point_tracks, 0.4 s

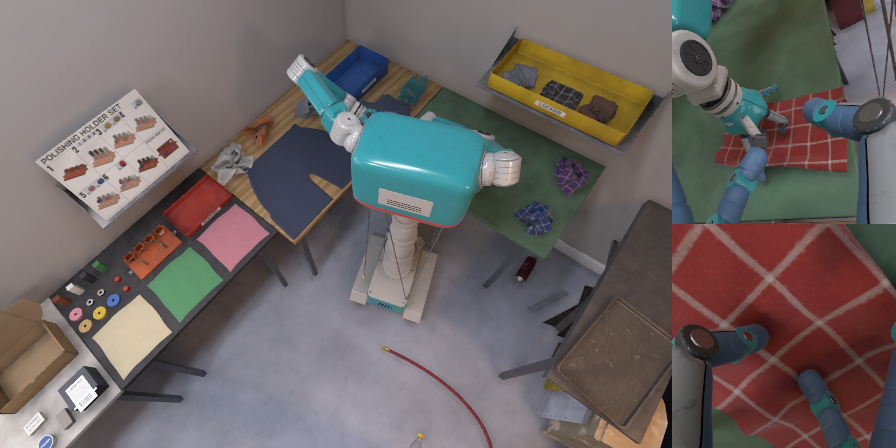R 434 -373 1877, 9 44 89, 75 -62 23, 32, tips 0 -22 123, 93 0 111, 0 23 123, -97 0 108. L 229 -434 1691, 84 52 16, -36 75 -55, 36, tips 0 25 123, 96 0 108, 0 -25 123, -93 0 112. Base. Camera 2350, -8 -45 -89
0: (423.6, 134.0, 1.770)
1: (417.0, 152.4, 1.871)
2: (424.2, 146.5, 1.883)
3: (0.000, -0.022, 0.123)
4: (0.093, 0.000, 0.111)
5: (0.000, 0.023, 0.123)
6: (-0.097, 0.000, 0.108)
10: (363.2, 113.2, 1.672)
11: (383.3, 131.8, 1.675)
12: (386.7, 124.3, 1.706)
13: (0.000, 0.025, 0.123)
14: (0.096, 0.000, 0.108)
15: (0.000, -0.025, 0.123)
16: (-0.093, 0.000, 0.112)
base: (0.000, 0.000, 0.000)

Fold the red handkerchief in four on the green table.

0: (423.5, 134.5, 1.772)
1: (417.3, 152.5, 1.875)
2: (423.6, 147.4, 1.885)
3: (0.000, -0.018, 0.124)
4: (0.096, 0.000, 0.108)
5: (0.000, 0.018, 0.123)
14: (0.097, 0.000, 0.108)
16: (-0.096, 0.000, 0.108)
